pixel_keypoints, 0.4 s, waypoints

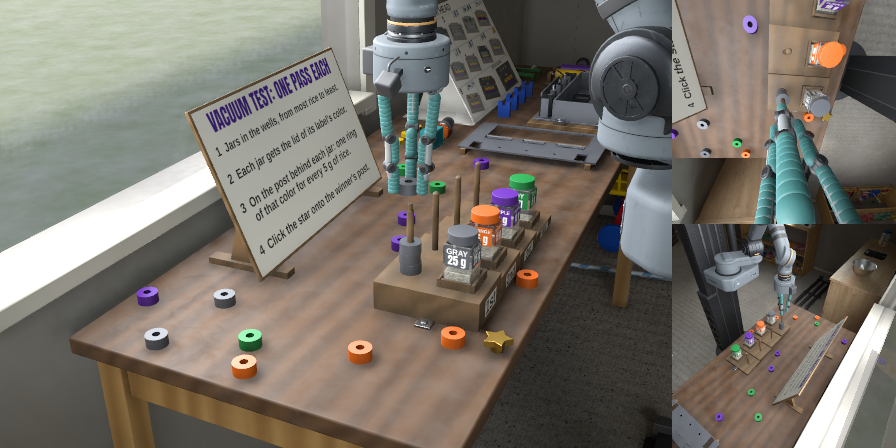R 102 -60 1091, 2 91 41, 95 -15 29, 29. Base. Camera 590, -4 -91 -42

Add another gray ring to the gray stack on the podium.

R574317503559446504587438503 B500499500
